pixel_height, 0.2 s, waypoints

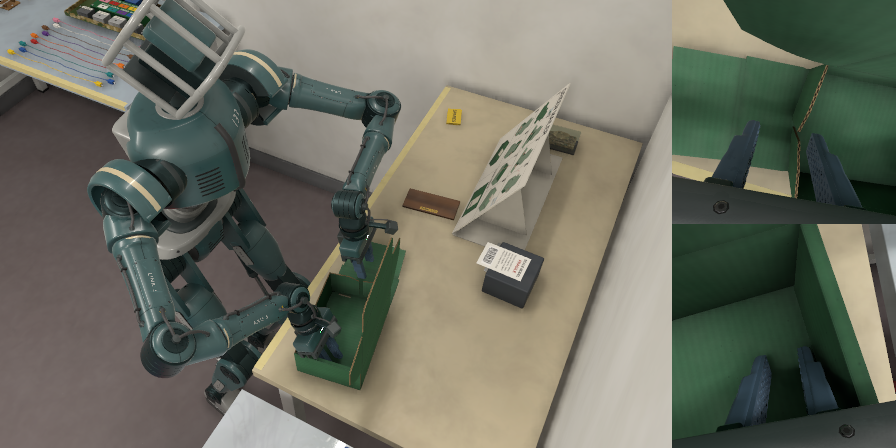R -52 1333 708, 40 88 -25, -41 -7 -91, 26. L 27 1249 915, 17 98 -8, -37 -1 -93, 44. Base. Camera 1361, -3 77 64, 100 4 0

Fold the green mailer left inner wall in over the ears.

R333360024501500499500 L372252111503500511500 B500500500
